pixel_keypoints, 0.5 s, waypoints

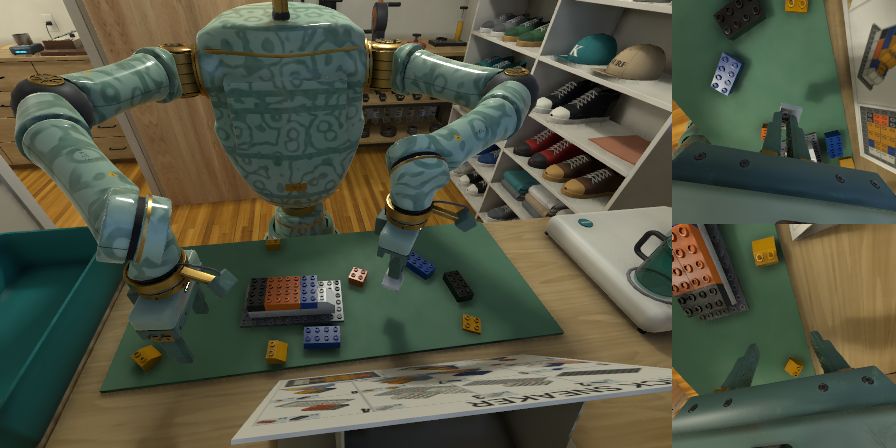R -219 162 472, 0 76 65, 4 65 -76, 71. L 109 81 559, -1 76 65, -46 57 -67, 8. Base. Camera 1366, 0 -76 -65

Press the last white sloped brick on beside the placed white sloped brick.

R329582500 L544487508539569511536556504
